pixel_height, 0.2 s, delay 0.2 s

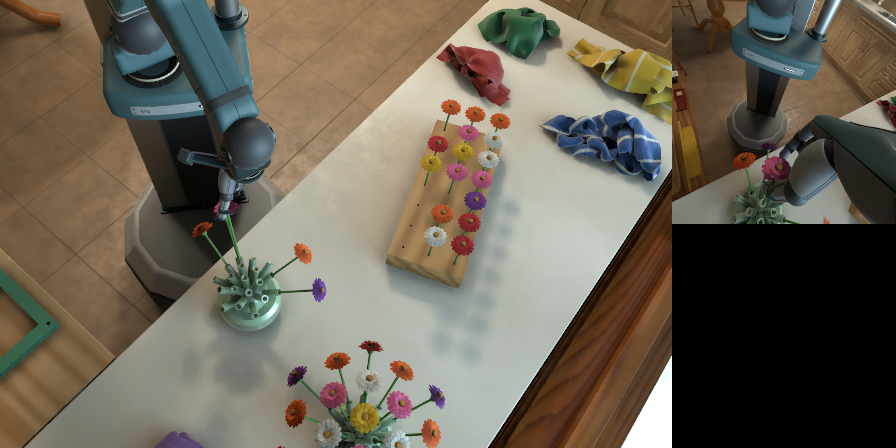R -172 925 572, -30 89 -35, 10 39 92, 23, tips 15 19 124, 15 71 125, 6 44 67. Base. Camera 1177, 2 87 50, 100 -3 0

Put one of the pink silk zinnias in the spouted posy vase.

R228211232501499500485t500504499i500496499m500500500
